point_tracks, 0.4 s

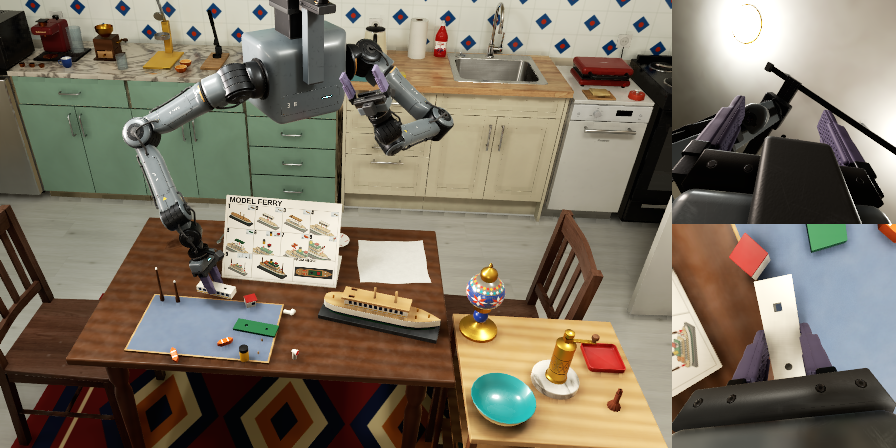R -409 209 1992, 28 84 46, -30 53 -79, 39. L 67 -420 1660, -43 -66 -61, 85 -7 -53, 94. Base. Camera 1379, 1 -83 -56
0: (200.3, 255.9, 1.937)
1: (217.8, 279.7, 2.016)
2: (209.7, 290.4, 1.969)
10: (375.5, 107.2, 1.733)
11: (376.6, 69.6, 1.630)
12: (341.5, 77.8, 1.690)
base: (0.000, 0.000, 0.000)

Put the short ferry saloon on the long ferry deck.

0: (204.5, 233.8, 1.883)
1: (219.8, 262.5, 1.947)
2: (217.0, 266.1, 1.931)
10: (375.4, 107.2, 1.733)
11: (376.6, 69.6, 1.630)
12: (341.4, 77.8, 1.690)
